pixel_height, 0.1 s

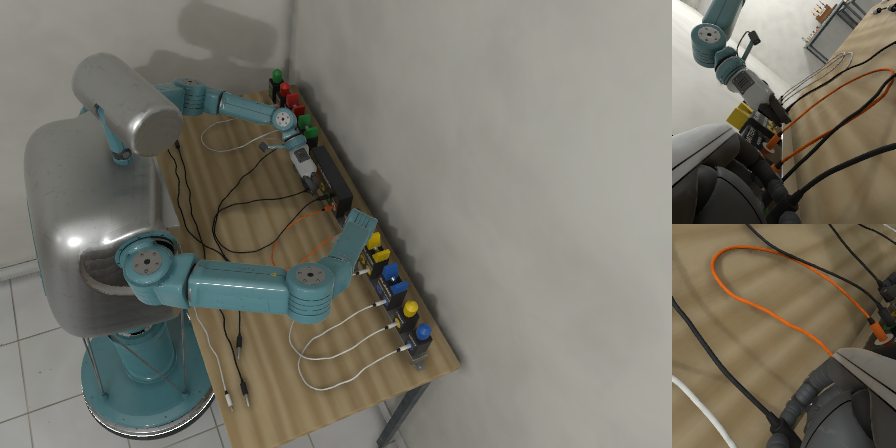R 179 1244 789, 32 91 -27, -41 38 83, 3, tips 18 34 106, 18 58 108, 7 45 64. L 68 1243 1035, 30 92 -26, -43 38 82, 3, tips 17 -33 107, 18 -57 107, 6 -45 64. Base. Camera 1295, 9 80 60, 99 -11 0

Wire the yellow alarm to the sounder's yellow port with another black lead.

R350265051500500500497t500504498i500497499m500500500 L311191052500500500497t500497498i501505498m500500500
